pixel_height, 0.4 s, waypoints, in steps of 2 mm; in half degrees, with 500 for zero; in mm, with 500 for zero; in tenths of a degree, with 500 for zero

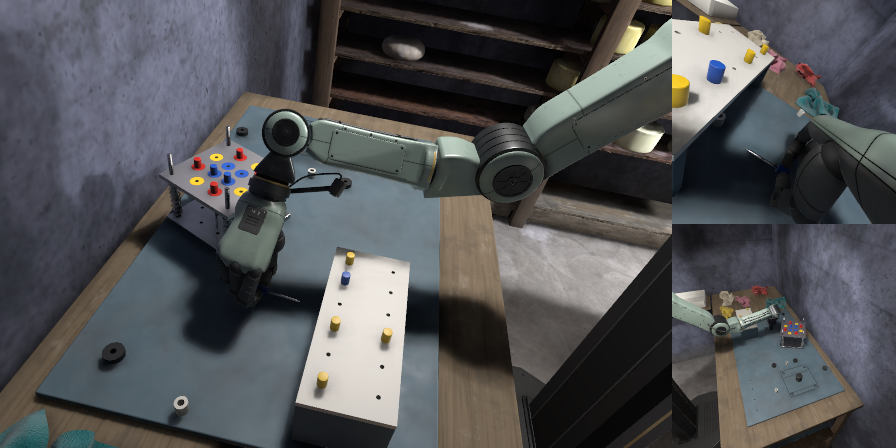R -60 584 481, 0 100 -1, -37 -1 -93, 0, tips 23 41 129, 25 68 130, 8 53 81, -13 48 72. Base. Camera 1493, 8 66 75, 99 -12 0

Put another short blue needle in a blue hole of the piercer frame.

R257284464501505500499t501503498i501497498m500501497r499502497 B500500500
